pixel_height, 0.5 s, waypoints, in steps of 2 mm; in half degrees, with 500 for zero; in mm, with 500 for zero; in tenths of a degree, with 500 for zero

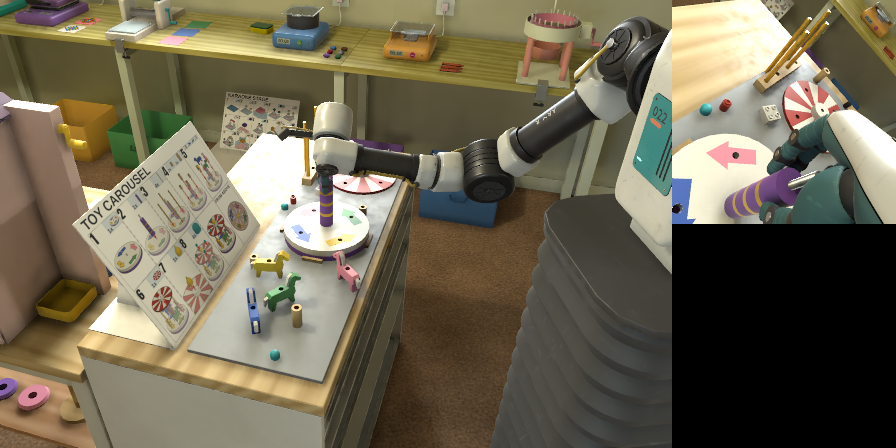R -23 700 1142, -1 100 -1, 0 1 100, 23, tips 16 25 124, 25 62 126, 6 65 125, -10 41 56, -22 42 51. Base. Camera 1652, 0 58 81, 100 0 0

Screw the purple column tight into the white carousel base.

R325182476501606498486t498510498i497493498m500495498r500502499l500500499 B500500500
